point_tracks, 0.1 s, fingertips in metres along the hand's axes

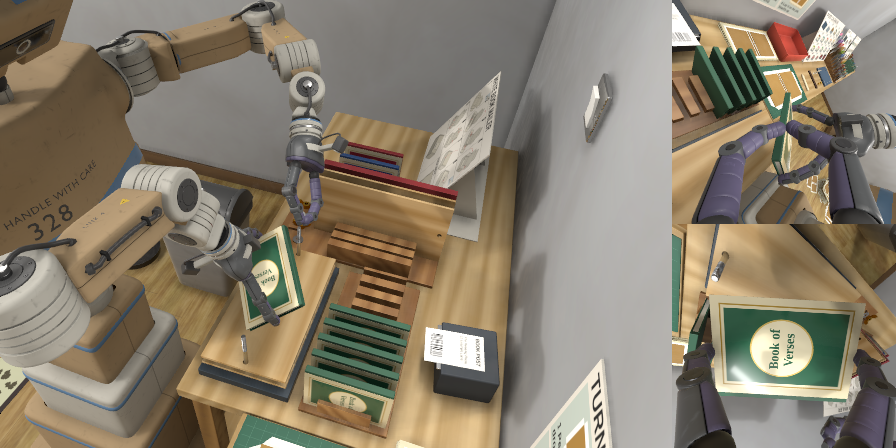R -123 93 897, 33 43 84, -24 -82 52, 126, tips 0 -85 140, 0 85 139. L -56 -8 886, -1 98 -21, -51 -19 -84, 0, tips 0 10 142, 0 -6 141. Base. Camera 914, 6 -72 -69
0: (231.5, 249.0, 0.796)
1: (272.9, 313.1, 0.859)
2: (258.7, 240.8, 0.935)
3 thumb: (0.000, -0.085, 0.140)
4 index: (0.000, 0.085, 0.139)
10: (304.4, 153.4, 0.911)
11: (299.6, 217.4, 0.878)
12: (306.0, 219.6, 0.894)
13 thumb: (0.000, 0.010, 0.142)
14 index: (0.000, -0.006, 0.141)
base: (0.000, 0.000, 0.000)

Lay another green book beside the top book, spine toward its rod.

0: (235.2, 249.2, 0.799)
1: (255.5, 317.2, 0.869)
2: (272.1, 240.3, 0.933)
3 thumb: (0.000, -0.070, 0.146)
4 index: (0.000, 0.063, 0.148)
10: (307.3, 177.6, 0.903)
11: (312.8, 245.2, 0.882)
12: (324.9, 242.9, 0.917)
13 thumb: (0.000, 0.019, 0.146)
14 index: (0.000, -0.018, 0.147)
